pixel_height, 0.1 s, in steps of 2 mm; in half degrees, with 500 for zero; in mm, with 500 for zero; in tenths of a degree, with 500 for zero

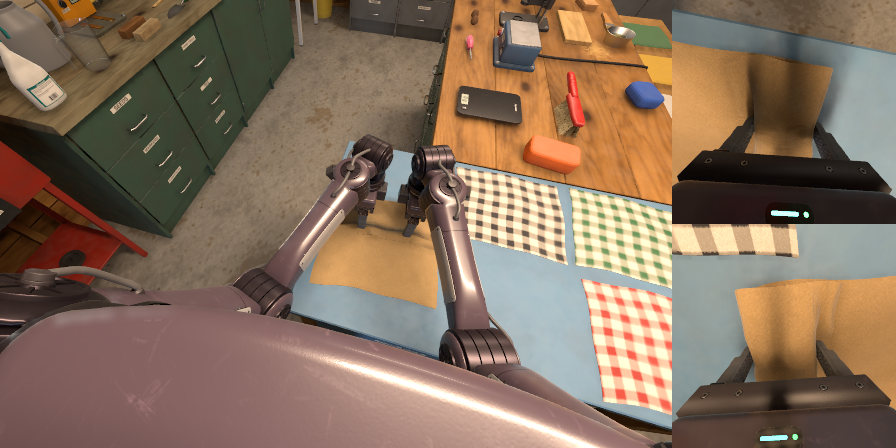R 194 619 391, 0 100 0, -21 0 -98, 86. L 77 620 415, 0 100 0, 21 0 98, 81. Base. Camera 1518, 0 86 52, 100 0 0

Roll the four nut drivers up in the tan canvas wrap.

R408216450501501500496 L364209448500501500497 B500500500
